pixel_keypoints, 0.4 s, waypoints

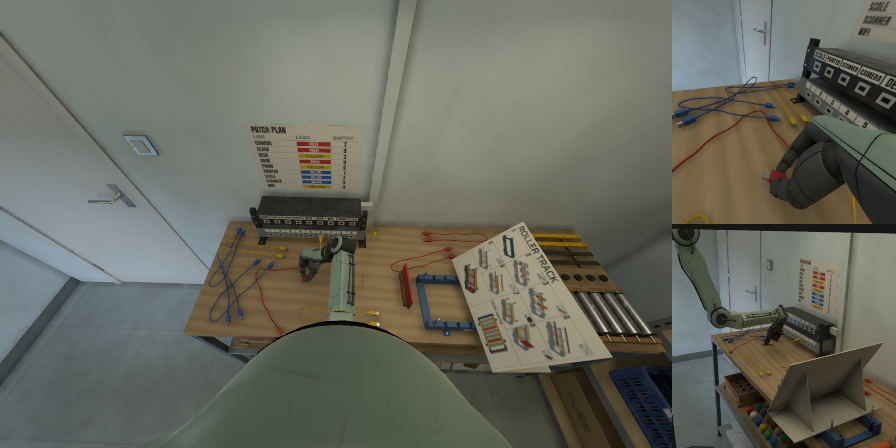R -126 213 971, -25 84 48, -65 -51 56, 4, tips 20 38 149, 22 67 151, 8 54 76, -14 51 68. Base. Head 2 51. Camera 948, 0 -63 -78

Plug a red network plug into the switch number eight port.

R482536500474568511472565505t503516495i502484494m500500500r500500500 B500500500
